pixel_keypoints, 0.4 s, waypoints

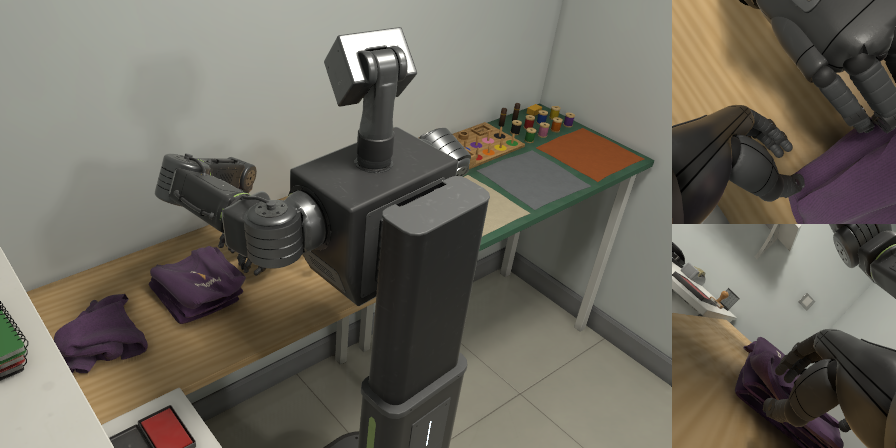R -204 110 1730, -57 82 11, -56 -28 -78, 27, tips 12 19 104, 18 59 105, 3 59 105, -10 59 102, -23 61 92. L -274 56 1801, -57 82 11, -55 -28 -79, 28, tips 12 -20 104, 18 -59 105, 4 -61 105, -11 -59 102, -23 -61 92. Base. Camera 1181, 3 -81 -59

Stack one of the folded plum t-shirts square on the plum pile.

R453479482445544498427544499t500499500i500501500m500501500r500501500l500501500 L421441488397504502414503505t500501500i500499500m500501500r500498500l500499500 B500500500
